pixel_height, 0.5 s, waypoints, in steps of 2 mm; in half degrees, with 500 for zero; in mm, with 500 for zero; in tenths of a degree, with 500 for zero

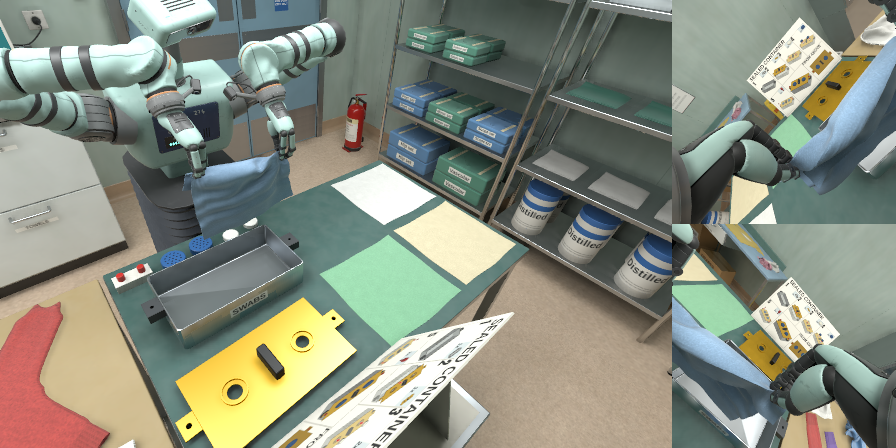R -247 390 600, 0 100 0, 65 0 -76, 0, tips 11 32 103, 18 41 105, 3 45 103. L -98 417 728, 0 100 0, -65 1 76, 0, tips 13 -32 105, 17 -42 105, 3 -40 106. Base. Camera 1517, 4 65 76, 100 -6 0

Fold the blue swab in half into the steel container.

R163187561500500500500t503513495i498487494m500499500 L257168546500500500500t502482493i499512495m500504498 B500500500
